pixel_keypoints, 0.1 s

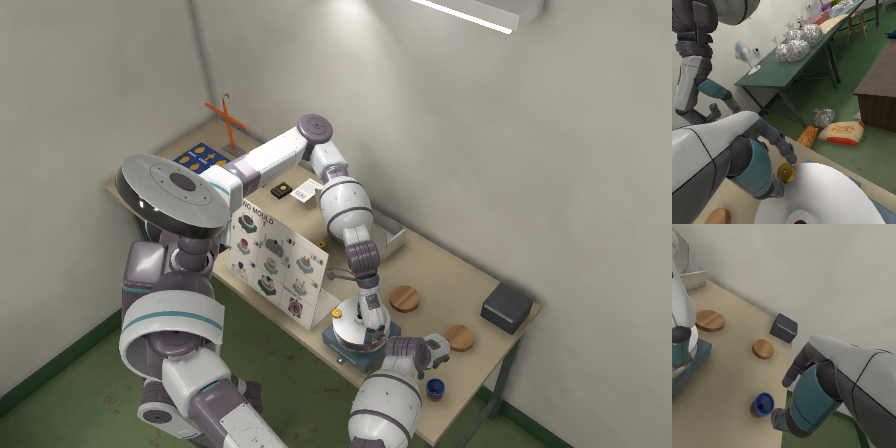R 252 391 1626, 4 69 72, 78 -48 41, 22, tips 21 29 153, 22 88 155, 9 54 93. L 102 328 1759, 4 69 73, -33 -68 66, 4, tips 3 -41 153, 41 -76 155, 9 -56 87. Base. Camera 2440, -4 -69 -72

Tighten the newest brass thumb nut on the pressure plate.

R594676500t500500500i500499500m500500500 L533629500531656502536671498t515509500i485491500m500500500 B500500500
